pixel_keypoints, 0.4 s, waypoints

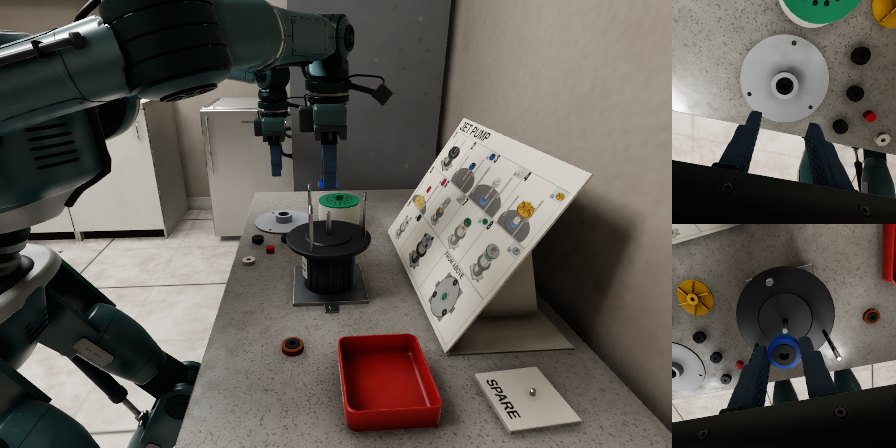R -11 -76 673, 0 91 41, 8 41 -91, 30. L -139 -132 967, -1 92 40, 8 40 -92, 44. Base. Camera 404, 0 -92 -40

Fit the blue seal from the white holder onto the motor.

R491361527492464505493470547 L438338500 B500500500
